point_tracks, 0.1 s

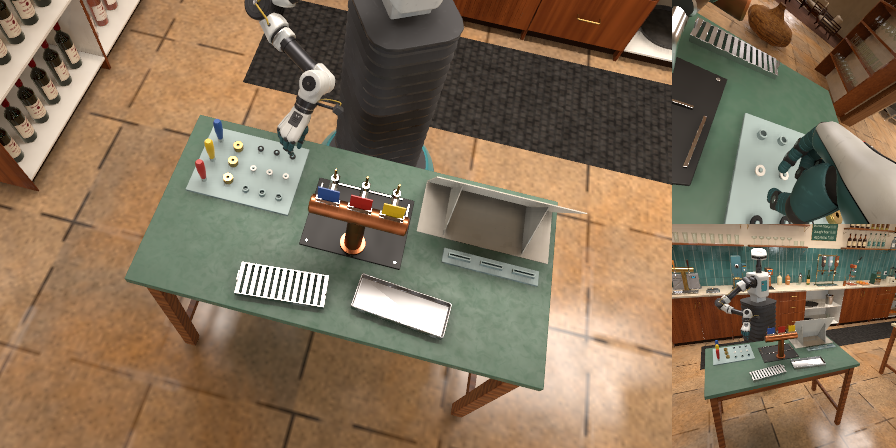R -126 -234 1726, -8 48 87, -58 69 -44, 10, tips 15 29 124, 15 65 125, 6 43 74, -10 40 66, -21 39 60. Base. Camera 1552, 6 -45 -89
0: (295.3, 123.4, 1.621)
1: (297.5, 145.0, 1.732)
2: (291.7, 151.1, 1.719)
3: (0.015, 0.029, 0.124)
4: (0.015, 0.065, 0.125)
5: (0.006, 0.043, 0.074)
6: (-0.010, 0.040, 0.066)
7: (-0.021, 0.039, 0.060)
base: (0.000, 0.000, 0.000)

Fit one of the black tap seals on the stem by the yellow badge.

0: (292.9, 120.5, 1.661)
1: (295.3, 141.9, 1.772)
2: (289.4, 147.5, 1.759)
5: (0.006, 0.044, 0.074)
7: (-0.021, 0.039, 0.059)
